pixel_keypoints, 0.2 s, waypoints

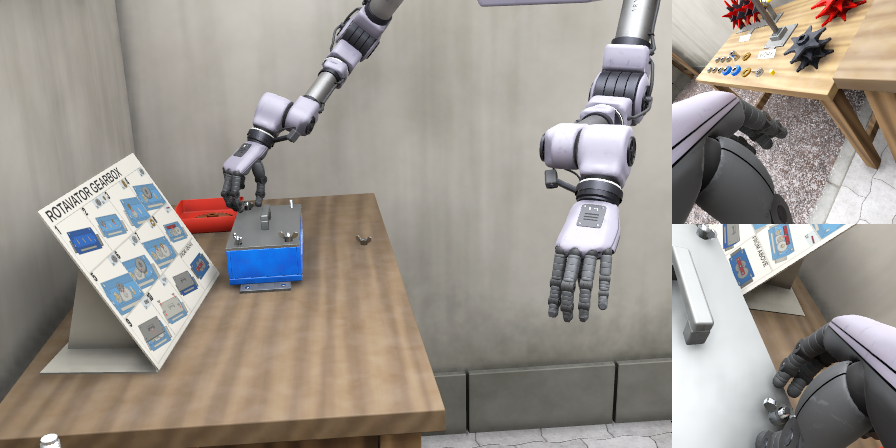R -200 -47 1742, 5 96 29, -74 23 -63, 40, tips 15 19 125, 23 74 125, 5 74 125, -11 40 66, -27 38 59. L 344 104 1110, 5 96 29, 53 -27 80, 96, tips 15 12 123, 26 -105 124, 5 -106 125, -16 -106 122, -40 -102 103. Base. Camera 1369, -5 -96 -29

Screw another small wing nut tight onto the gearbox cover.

R407391500421464499402471501t500505500i500496500m500496500r500501500l500500500 L737487500 B500500500
